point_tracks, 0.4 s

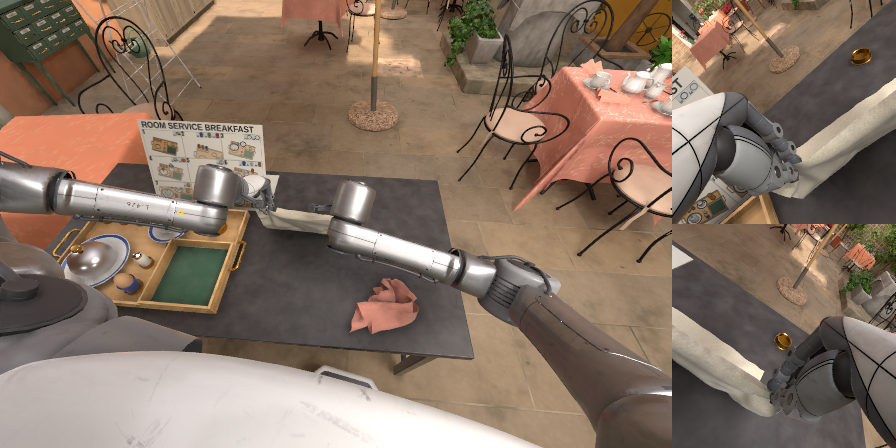R 35 -16 738, 0 58 82, 14 -81 57, 0, tips 18 45 133, 26 56 135, 6 54 134, -11 47 60. L -206 -45 758, 0 58 82, -23 79 -56, 0, tips 18 -45 134, 27 -55 135, 7 -53 135, -12 -46 60. Base. Head 14 54. Camera 1578, 0 -58 -82
0: (348.9, 188.5, 0.640)
1: (346.7, 220.2, 0.732)
2: (347.5, 214.6, 0.744)
3: (0.018, 0.045, 0.133)
4: (0.026, 0.056, 0.135)
5: (0.006, 0.054, 0.134)
6: (-0.011, 0.047, 0.060)
10: (254.3, 178.2, 0.660)
11: (263.5, 210.2, 0.752)
12: (266.1, 205.0, 0.764)
13: (0.018, -0.045, 0.134)
14: (0.027, -0.055, 0.135)
15: (0.007, -0.053, 0.135)
16: (-0.012, -0.046, 0.060)
base: (0.000, 0.000, 0.000)
head: (0.251, 0.949)

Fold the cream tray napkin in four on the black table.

0: (346.6, 207.5, 0.643)
1: (344.7, 236.8, 0.734)
2: (345.6, 231.0, 0.746)
3: (0.020, 0.064, 0.125)
4: (0.023, 0.046, 0.131)
5: (0.006, 0.045, 0.129)
6: (-0.011, 0.046, 0.061)
10: (252.5, 197.1, 0.663)
11: (262.0, 226.8, 0.755)
12: (264.6, 221.4, 0.766)
13: (0.023, -0.083, 0.113)
14: (0.020, -0.037, 0.126)
15: (0.005, -0.035, 0.124)
